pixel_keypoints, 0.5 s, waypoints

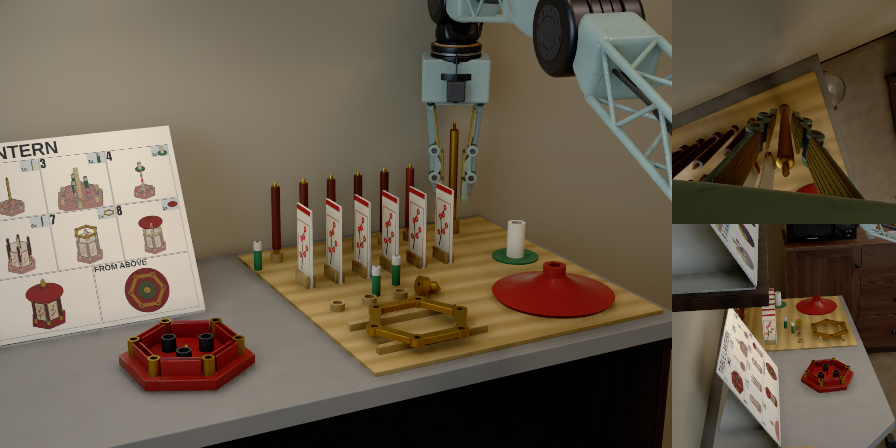R 212 -67 2043, 0 95 31, 100 2 -7, 30. Camera 675, 0 -95 -31

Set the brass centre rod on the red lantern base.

R616348502601443502628444502
